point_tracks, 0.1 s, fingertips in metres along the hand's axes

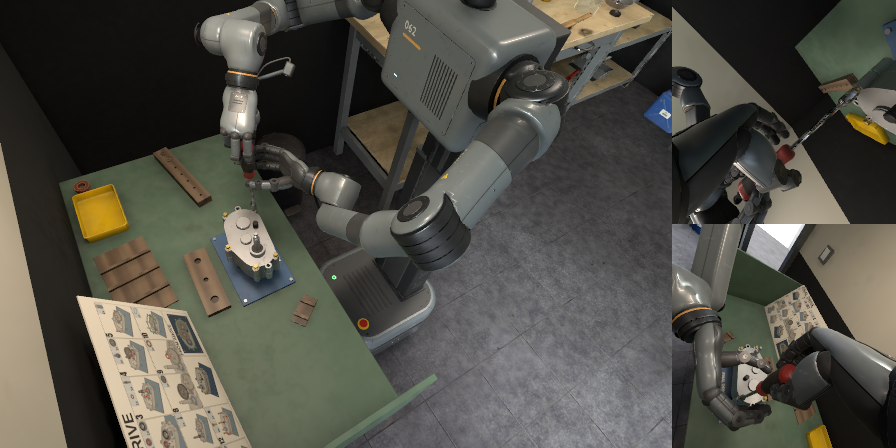R -193 -158 881, -11 57 82, -12 81 -58, 23, tips 17 26 123, 25 66 125, 6 66 124, -14 43 56. L -197 -118 940, -98 9 -17, 18 73 -66, 52, tips 17 -12 123, 27 -81 125, 6 -81 124, -16 -81 121. Base. Camera 1807, 10 -57 -82
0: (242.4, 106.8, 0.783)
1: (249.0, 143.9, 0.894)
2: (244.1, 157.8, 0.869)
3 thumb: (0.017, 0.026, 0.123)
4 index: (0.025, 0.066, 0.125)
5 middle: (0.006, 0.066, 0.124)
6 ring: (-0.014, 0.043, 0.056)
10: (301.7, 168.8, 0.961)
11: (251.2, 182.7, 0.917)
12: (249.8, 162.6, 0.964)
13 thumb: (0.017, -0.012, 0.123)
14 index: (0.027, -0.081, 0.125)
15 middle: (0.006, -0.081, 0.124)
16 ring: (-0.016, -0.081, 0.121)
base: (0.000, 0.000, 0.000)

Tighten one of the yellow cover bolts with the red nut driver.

0: (243.3, 107.1, 0.782)
1: (249.5, 146.8, 0.888)
2: (244.9, 155.5, 0.872)
3 thumb: (0.019, 0.041, 0.119)
4 index: (0.024, 0.058, 0.123)
5 middle: (0.006, 0.059, 0.121)
6 ring: (-0.013, 0.043, 0.056)
10: (302.0, 168.7, 0.961)
11: (251.6, 182.5, 0.916)
12: (250.1, 162.4, 0.964)
14 index: (0.026, -0.081, 0.124)
